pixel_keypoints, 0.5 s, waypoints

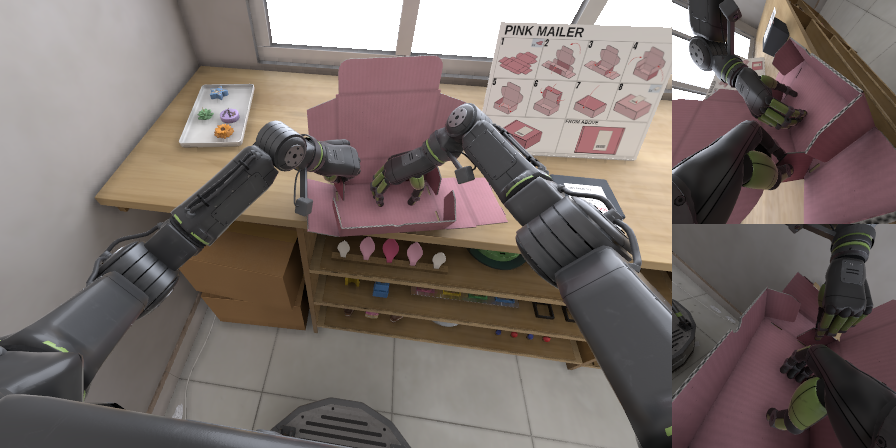R 140 -55 734, 0 60 80, -100 -3 2, 54, tips 15 13 124, 21 82 125, 4 81 125, -12 82 122, -28 84 109. L 8 -101 715, -4 15 99, -98 17 -6, 0, tips 14 -42 124, 16 -54 126, 6 -43 65, -10 -41 58, -21 -40 52. Base. Head 8 53. Camera 1369, 0 -60 -80

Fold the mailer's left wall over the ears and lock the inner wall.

R566415521577472515542472519t501499501i498501500m500505501r500500500l500500500 L508420504499447504508445504t503483493i504519492m500499499r500499498l500500500 B500500500 E500499
